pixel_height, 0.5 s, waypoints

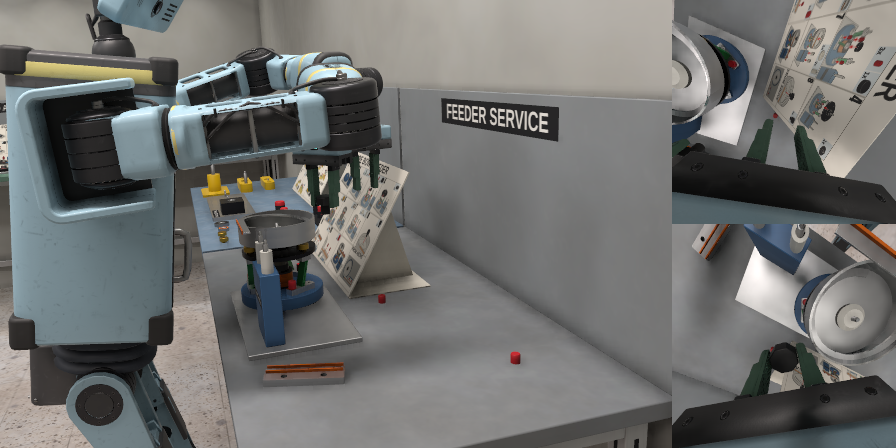R -39 255 1213, -1 100 0, -83 -1 56, 34. L 48 249 1335, 0 100 0, 92 1 39, 31. Base. Camera 494, -2 24 97, 100 6 0

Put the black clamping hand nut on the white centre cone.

R278193246500464501466 L365182245
